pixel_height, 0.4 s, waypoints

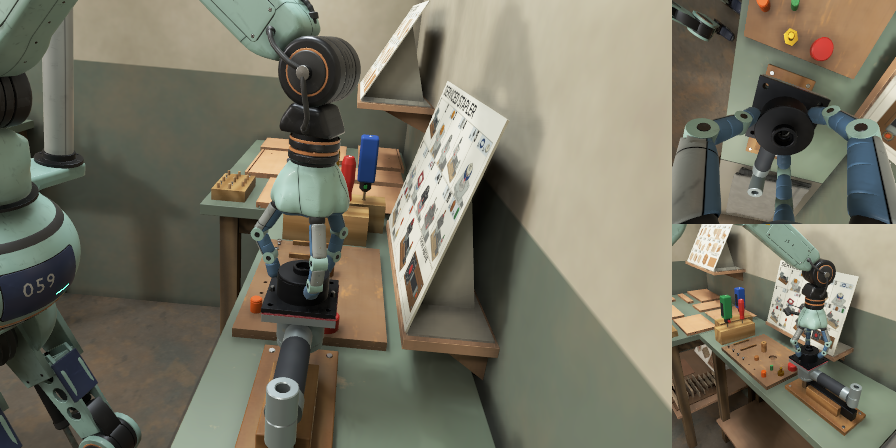R -17 302 586, -2 100 0, 97 2 -23, 61, tips 0 -38 146, 33 19 146, -34 19 146. Base. Camera 466, 3 37 93, 100 -8 0

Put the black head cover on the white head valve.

R303272164500500500512t500493500i505503500m495503500 B500500500
